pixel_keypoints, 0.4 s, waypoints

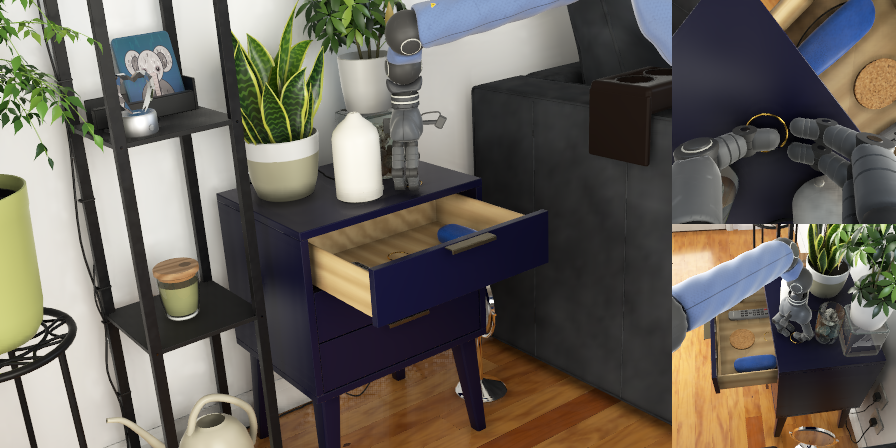R 162 -83 1933, 8 94 33, -20 34 -92, 9, tips 0 -16 158, 15 16 160, -15 15 160. Camera 1225, -9 -94 -34

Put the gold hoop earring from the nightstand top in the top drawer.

R569364500573441498571445502t500505501i500494501m500493501
